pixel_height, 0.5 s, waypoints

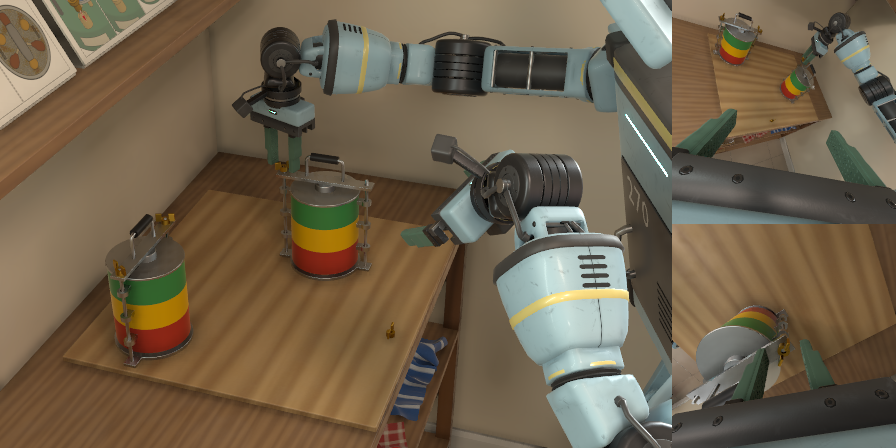R -94 861 1610, 0 100 1, -79 -1 61, 39. L 133 636 1073, -37 55 75, 68 -38 62, 110. Base. Camera 1074, 0 53 85, 100 0 0

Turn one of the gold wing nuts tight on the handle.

R283160213500378499500 L443204438 B500500500
